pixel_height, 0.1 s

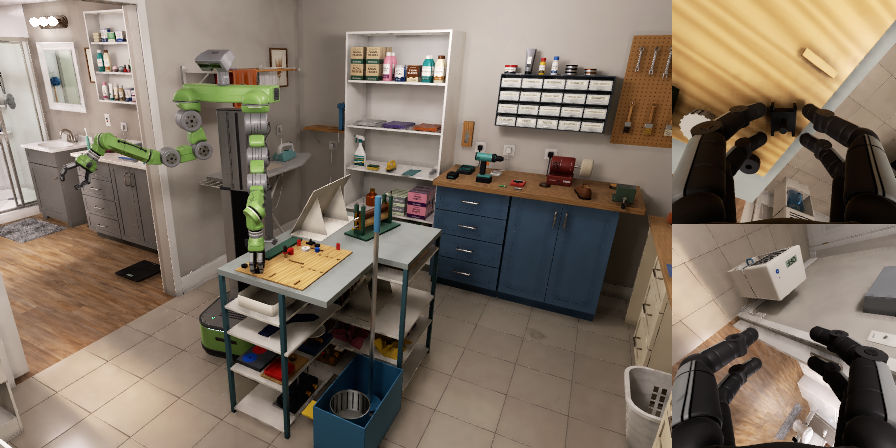R -1252 564 2032, -58 71 -40, -58 -71 -40, 53, tips 19 -34 146, 18 35 146, -18 35 146, -18 -34 146. L -335 864 1746, 0 100 0, 3 0 -100, 36, tips 18 26 147, 18 -26 147, -18 -27 147, -18 26 147. Base. Camera 896, 0 35 94, 100 -1 0

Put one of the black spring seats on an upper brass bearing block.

R069181332500500500501t500500500i500500500m500500500r500500500 L257268023500500500499t500500500i500500500m500500500r500500500 B500500500
